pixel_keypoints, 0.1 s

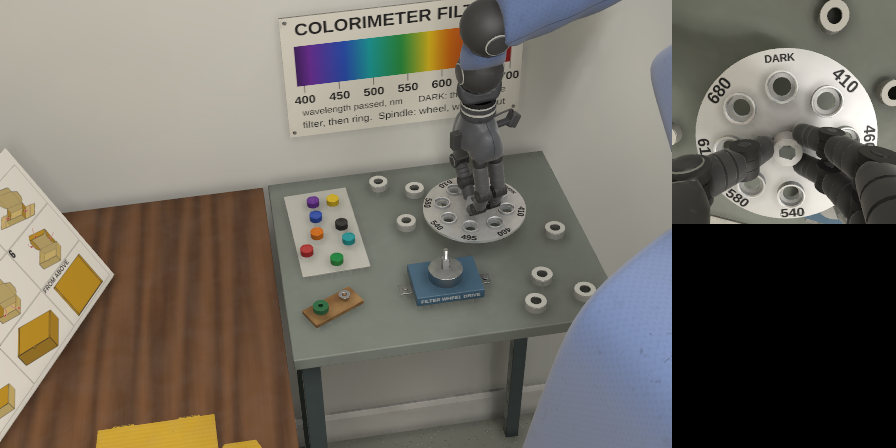R 248 -49 1792, 5 76 64, 41 57 -71, 15, tips 0 -20 176, 15 17 178, -15 19 178. Camera 1226, -5 -77 -64

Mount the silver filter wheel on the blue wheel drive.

R632382480624462477633469485t500528487i500480491m500477491
